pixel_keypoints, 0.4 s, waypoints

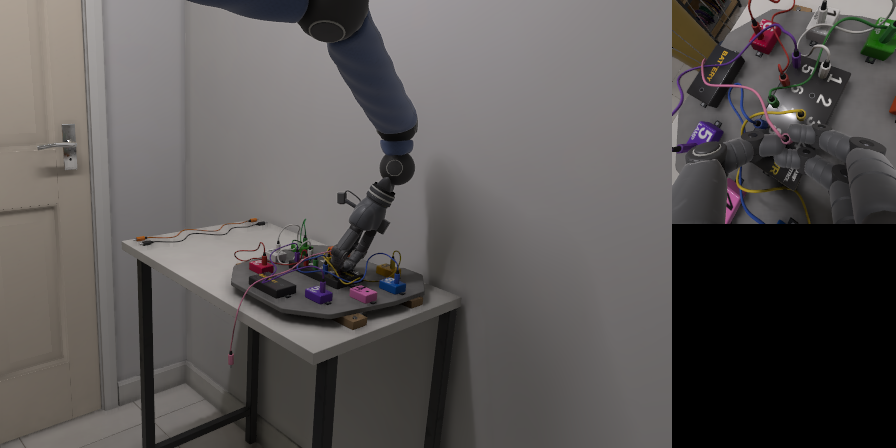R 4 99 1356, -49 84 22, 35 -4 94, 0, tips 0 -10 157, 15 13 159, -15 0 156. Base. Camera 1335, 6 -96 -27

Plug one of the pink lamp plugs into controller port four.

R527503502499570502502569501t500522484i500478489m500490493 B500500500
